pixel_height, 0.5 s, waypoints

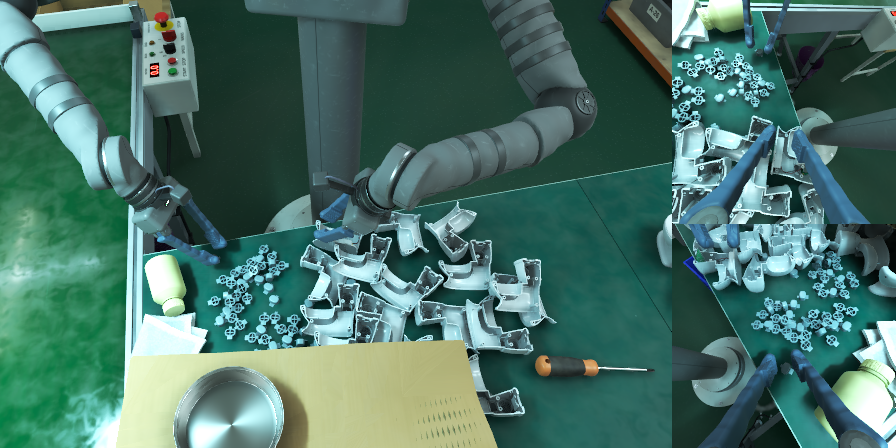R -238 835 522, 54 82 -17, -25 -3 -97, 23. L -19 781 542, -47 85 25, 25 -14 96, 26. Camera 872, 0 82 57, 100 0 0

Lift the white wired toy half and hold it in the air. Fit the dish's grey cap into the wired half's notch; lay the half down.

R216246039502399510500 L326224092500499501500
